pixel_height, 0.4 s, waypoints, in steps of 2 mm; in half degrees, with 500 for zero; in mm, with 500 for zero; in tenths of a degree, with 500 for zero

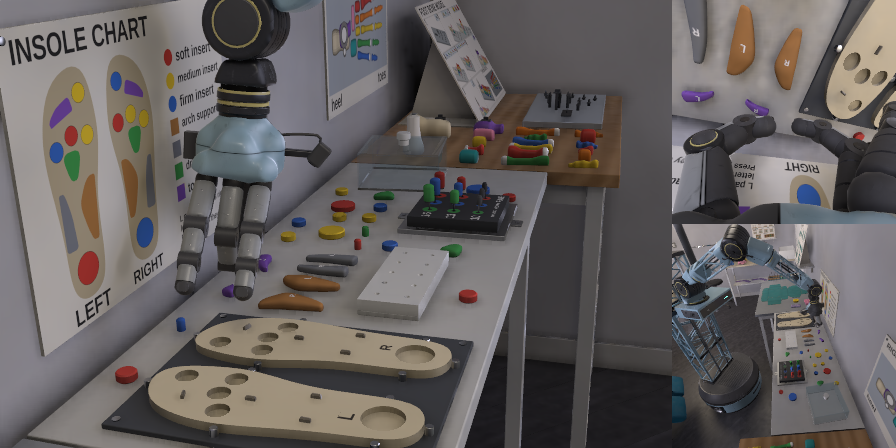R -131 356 913, -11 99 -8, -6 -9 -99, 18, tips 0 -22 158, 30 124 157, 0 20 160, -30 124 157. Base. Camera 1210, -1 32 95, 100 3 0

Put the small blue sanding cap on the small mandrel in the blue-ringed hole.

R177299418500509503501t500501501i500501499m500500500r500500500
